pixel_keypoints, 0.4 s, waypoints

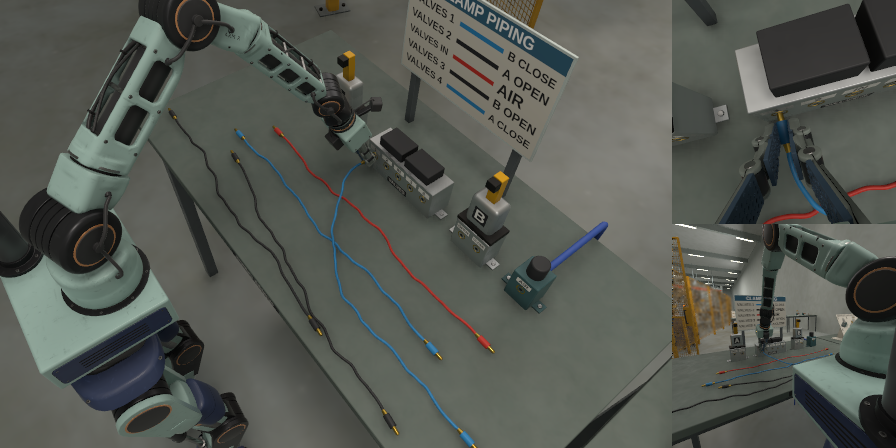R 75 -168 1285, 34 32 88, 60 65 -47, 12. Base. Camera 1008, 0 -59 -81

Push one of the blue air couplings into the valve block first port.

R518360503531389501536396505 B500500500
